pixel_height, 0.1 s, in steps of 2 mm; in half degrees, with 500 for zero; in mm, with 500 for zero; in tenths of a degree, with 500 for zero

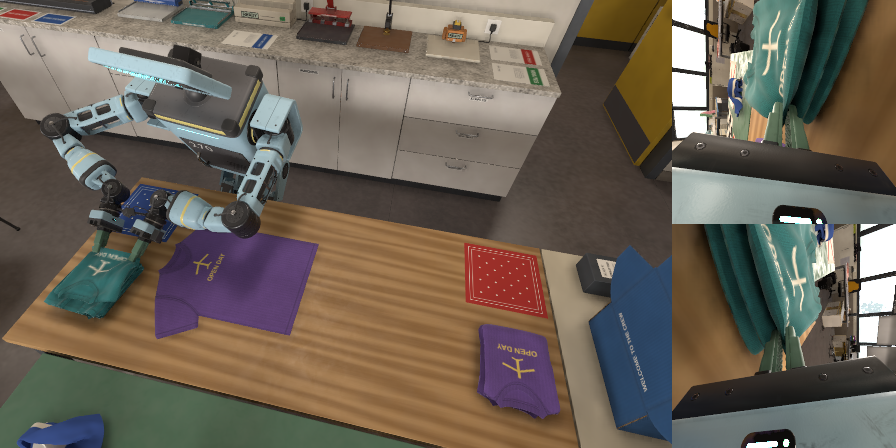R -757 1007 768, -11 45 -88, -13 -89 -44, 6. L -627 1006 735, -37 46 -80, 12 88 45, 6. Base. Camera 1865, 3 74 67, 100 -4 0

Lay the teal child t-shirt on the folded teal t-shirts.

R098248429500500500518 L134257430500500500518 B500500500
